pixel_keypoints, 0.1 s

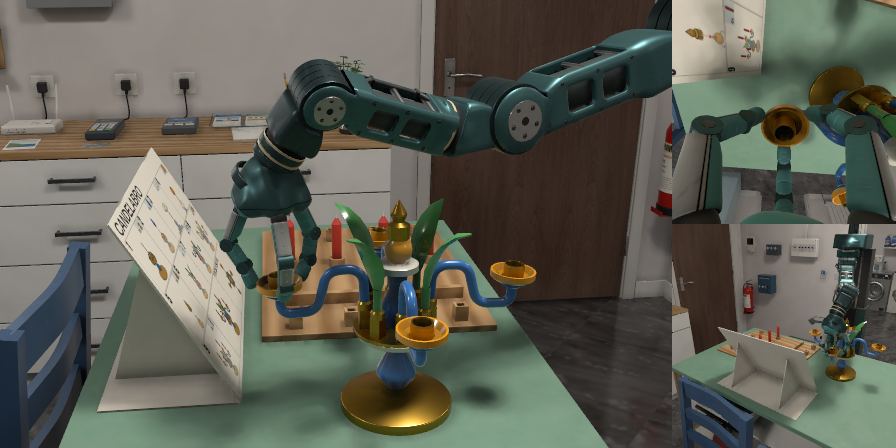R -73 70 970, 5 95 31, 97 3 -26, 55, tips 0 -34 152, 32 19 152, -31 18 152. Base. Camera 571, -1 -95 -32

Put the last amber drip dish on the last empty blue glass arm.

R434444500409579502475583498t500492500i507504500m493504500 B500500500
